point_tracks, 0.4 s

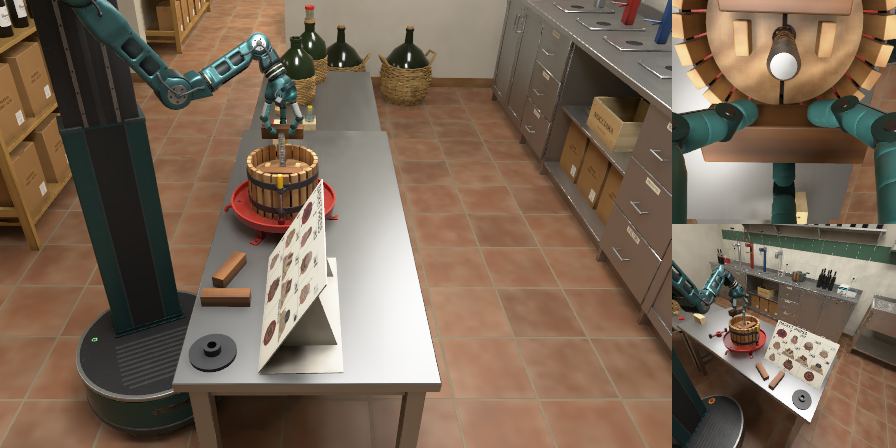R -160 -285 1637, -2 82 57, -88 -28 38, 45, tips 0 -30 151, 25 14 151, -28 16 152. Base. Camera 982, 2 -82 -57
0: (279.8, 88.7, 1.569)
1: (290.6, 129.8, 1.625)
2: (272.4, 125.1, 1.650)
3: (0.000, -0.030, 0.151)
4: (0.025, 0.014, 0.151)
5: (-0.028, 0.016, 0.152)
base: (0.000, 0.000, 0.000)

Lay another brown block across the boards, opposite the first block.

0: (279.4, 101.5, 1.575)
1: (288.6, 141.3, 1.633)
2: (274.5, 137.7, 1.653)
3: (0.000, -0.027, 0.150)
4: (0.020, 0.012, 0.149)
5: (-0.019, 0.011, 0.149)
